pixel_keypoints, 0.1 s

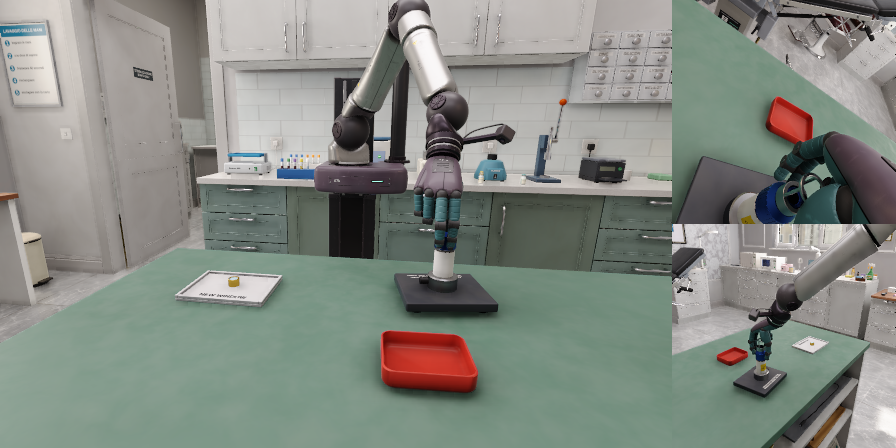R 190 21 624, 1 96 26, -31 25 -92, 44, tips 15 17 125, 24 76 125, 6 76 125, -10 41 66, -22 39 59. Camera 1131, 1 -97 -25

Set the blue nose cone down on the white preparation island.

R615410500619510487598521509t500500500m500499500r500500500l500500500
